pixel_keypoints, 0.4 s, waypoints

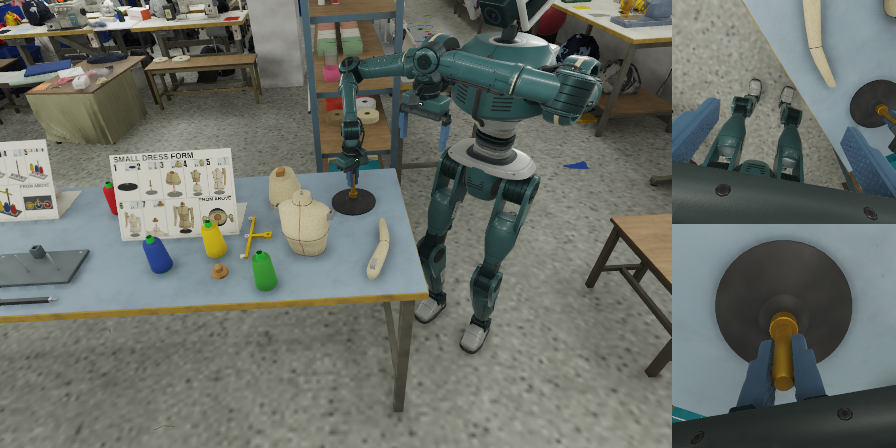R 62 -155 1474, 5 77 64, -75 45 -49, 15. L 228 -224 1051, 5 77 63, -72 -41 56, 110. Base. Camera 906, -5 -77 -63

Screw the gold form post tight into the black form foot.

R515394499518436492513436506 L589307500 B500500500
